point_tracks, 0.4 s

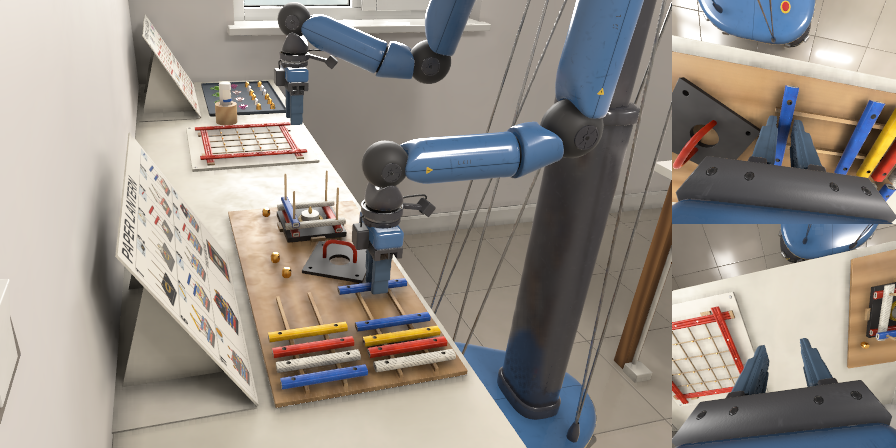R -101 -261 1437, -4 89 46, 26 45 -85, 45. L 72 102 1051, -3 89 46, 25 46 -85, 22. Base. Camera 611, 3 -88 -47
0: (293.3, 65.3, 1.382)
1: (290.6, 111.3, 1.465)
2: (295.9, 119.4, 1.410)
10: (380.2, 220.7, 0.995)
11: (379.6, 287.3, 1.033)
12: (372.2, 274.5, 1.069)
base: (0.000, 0.000, 0.000)

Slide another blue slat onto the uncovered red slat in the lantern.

0: (293.3, 65.2, 1.382)
1: (290.6, 111.3, 1.465)
2: (295.9, 119.3, 1.409)
10: (380.5, 220.6, 0.996)
11: (378.7, 285.4, 1.038)
12: (373.4, 276.2, 1.064)
